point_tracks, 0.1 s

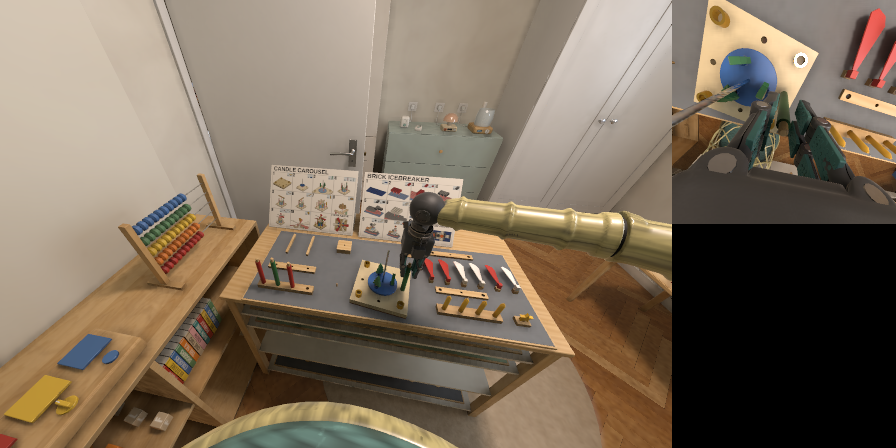R 235 143 722, 0 79 61, 99 11 -13, 25. Base. Camera 700, 0 -79 -61
0: (416.3, 239.7, 0.648)
1: (400.7, 266.5, 0.725)
2: (415.0, 268.3, 0.719)
base: (0.000, 0.000, 0.000)

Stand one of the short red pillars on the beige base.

0: (417.6, 235.3, 0.638)
1: (401.7, 263.0, 0.715)
2: (416.2, 264.8, 0.709)
